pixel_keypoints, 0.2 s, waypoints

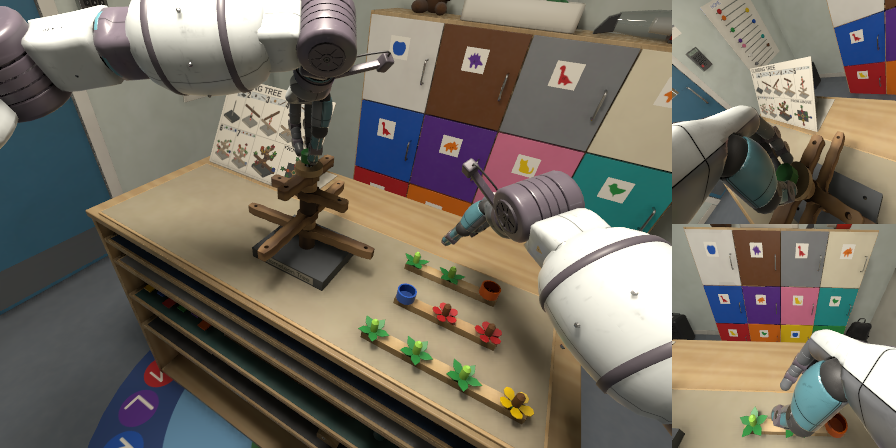R 250 21 706, -41 47 78, 70 -38 60, 13, tips 21 35 153, 23 81 155, 9 55 93. L -55 -148 679, -7 80 59, 41 56 -72, 24, tips 21 -35 153, 34 -79 154, 9 -79 155. Base. Camera 572, 7 -80 -59

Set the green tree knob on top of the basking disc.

R662469500614517504621510498t500499500i500500500m500499499 L473299504474396511470387497t500489497i499505499m500506498 B500500500
